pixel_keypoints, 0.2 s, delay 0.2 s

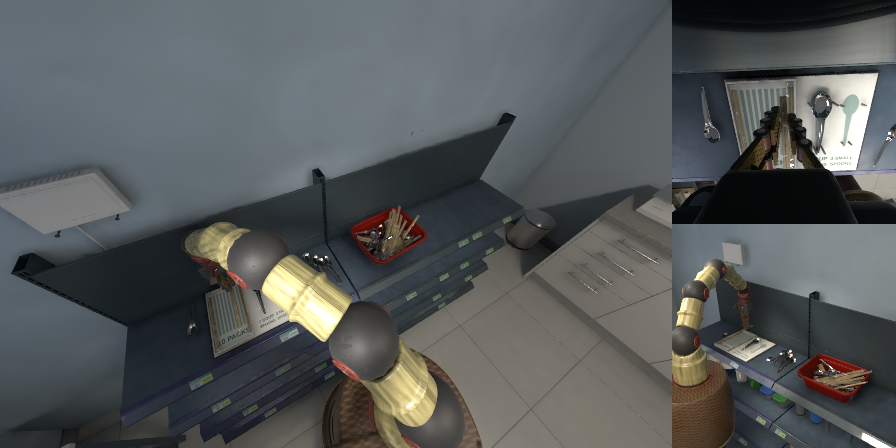R -435 244 913, 1 66 75, 88 -35 31, 12. Base. Camera 956, 1 -66 -75

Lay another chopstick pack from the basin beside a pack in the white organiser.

R359583487370606489375603485 B500500500
